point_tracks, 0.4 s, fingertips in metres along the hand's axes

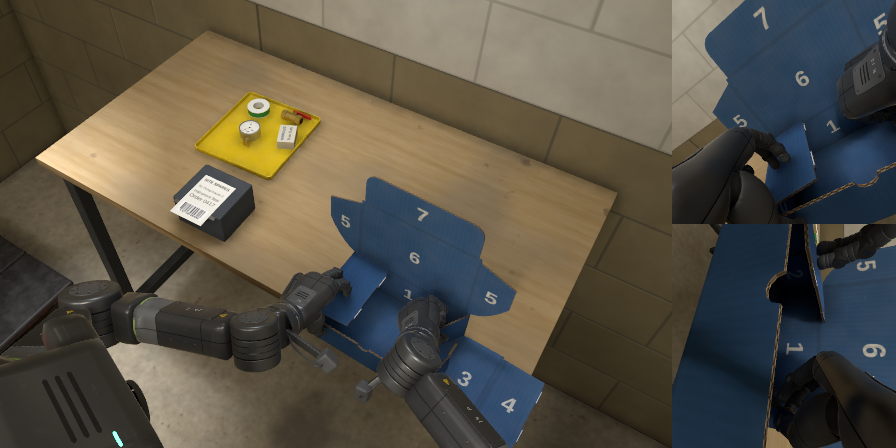R 178 192 1101, 62 30 72, -33 -74 59, 0, tips 11 38 124, 25 49 124, 5 50 123, -10 43 56, -22 42 51. L -7 148 1086, 25 35 90, -44 87 -22, 62, tips 14 -8 124, 24 -85 126, 6 -85 125, -10 -41 66, -22 -39 59. Base. Camera 1870, 0 -64 -77
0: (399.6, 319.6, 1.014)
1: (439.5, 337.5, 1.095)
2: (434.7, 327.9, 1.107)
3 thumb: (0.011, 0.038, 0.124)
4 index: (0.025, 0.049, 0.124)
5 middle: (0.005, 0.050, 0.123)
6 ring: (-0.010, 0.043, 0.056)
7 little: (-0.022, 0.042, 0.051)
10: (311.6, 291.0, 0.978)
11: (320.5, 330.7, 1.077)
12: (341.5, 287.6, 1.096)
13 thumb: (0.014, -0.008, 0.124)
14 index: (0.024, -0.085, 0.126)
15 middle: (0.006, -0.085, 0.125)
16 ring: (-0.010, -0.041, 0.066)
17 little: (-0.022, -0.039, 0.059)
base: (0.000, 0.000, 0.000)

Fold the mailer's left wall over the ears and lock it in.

0: (400.1, 323.9, 1.025)
1: (439.4, 342.5, 1.105)
2: (434.5, 333.1, 1.117)
3 thumb: (0.020, 0.073, 0.106)
4 index: (0.019, 0.035, 0.118)
5 middle: (0.005, 0.037, 0.116)
6 ring: (-0.010, 0.044, 0.055)
7 little: (-0.021, 0.041, 0.051)
10: (336.2, 274.0, 0.999)
11: (321.0, 323.0, 1.080)
12: (347.4, 299.7, 1.109)
13 thumb: (0.015, -0.020, 0.124)
14 index: (0.023, -0.080, 0.126)
15 middle: (0.007, -0.078, 0.125)
16 ring: (-0.010, -0.041, 0.061)
17 little: (-0.020, -0.039, 0.055)
